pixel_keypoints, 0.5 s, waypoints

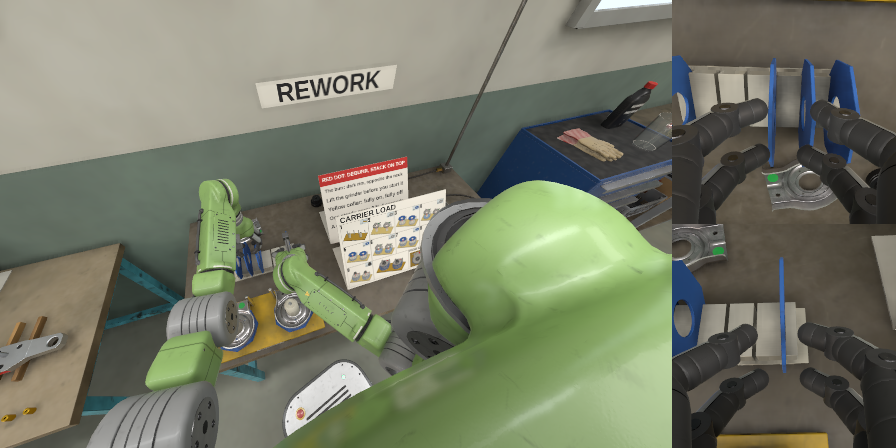R -160 103 813, -21 -9 97, 95 -25 18, 27, tips 18 -25 147, 18 18 147, -18 19 147, -18 -20 147. L -300 82 789, 0 62 79, -95 25 -19, 28, tips 18 25 147, 18 -19 147, -18 -18 147, -18 18 147. Base. Camera 854, 0 -60 -80

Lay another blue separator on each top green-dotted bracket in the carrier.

R455553513451541513458539508t500515497i500487495m500485495r500515495 L405494536413527537419524530t500484496i500515495m500514495r500487495 B500500500
